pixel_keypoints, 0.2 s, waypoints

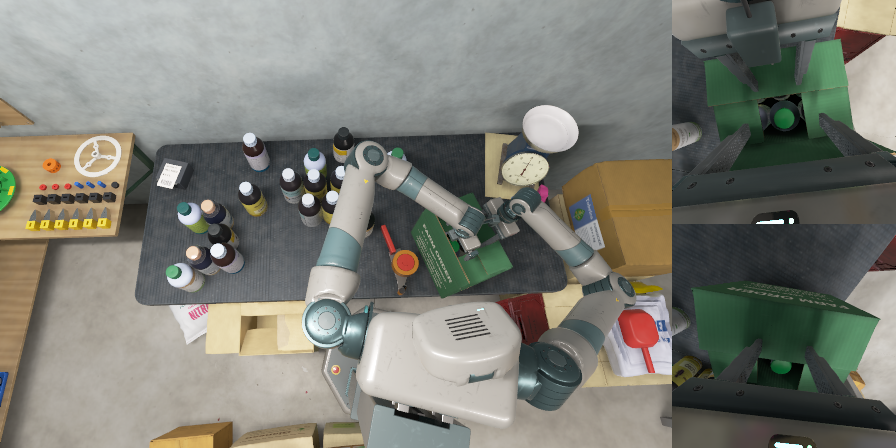R 516 36 1311, -20 39 90, 35 88 -31, 80. L 433 57 1263, 21 25 94, 35 88 -31, 128. Base. Camera 2279, -2 -32 -95

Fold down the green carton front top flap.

R656496510631498509642533509 L624508443632550447612491449 B500500500
